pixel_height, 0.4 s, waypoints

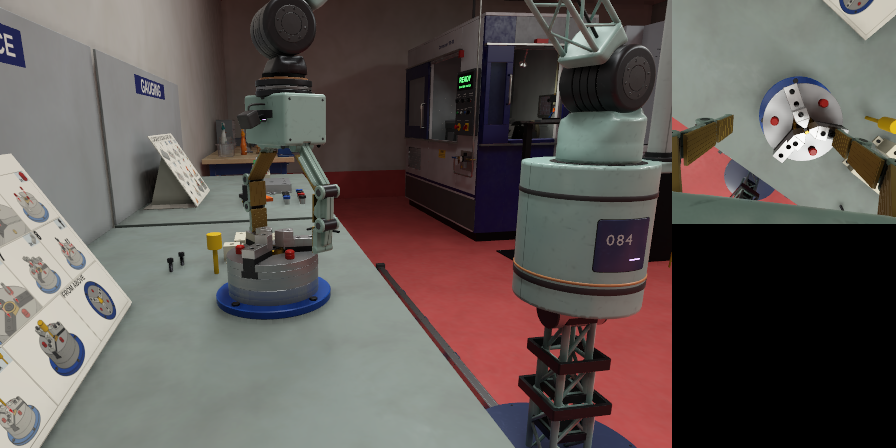R -85 198 752, -1 100 0, -65 -1 76, 176. Camera 307, 0 22 98, 100 1 0

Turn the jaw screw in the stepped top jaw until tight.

R290240108500503498499
